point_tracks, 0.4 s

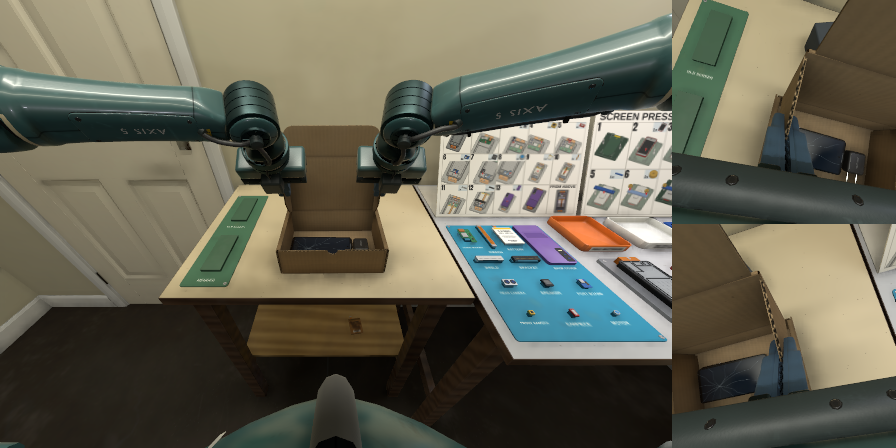R 94 -73 479, 2 30 95, 100 3 -3, 2. L -111 -72 479, -3 29 96, 100 -3 4, 2. Base. Head 0 38. Camera 401, 0 -79 -61
0: (391.2, 156.6, 0.365)
1: (373.7, 189.0, 0.480)
2: (384.1, 189.3, 0.479)
10: (269.0, 156.8, 0.364)
11: (288.3, 189.0, 0.479)
12: (277.9, 189.3, 0.478)
base: (0.000, 0.000, 0.000)
head: (0.000, 0.662)

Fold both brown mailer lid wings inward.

0: (387.5, 213.3, 0.357)
1: (373.5, 210.2, 0.477)
2: (383.0, 211.1, 0.476)
10: (272.9, 214.1, 0.355)
11: (289.6, 210.6, 0.475)
12: (280.1, 211.5, 0.474)
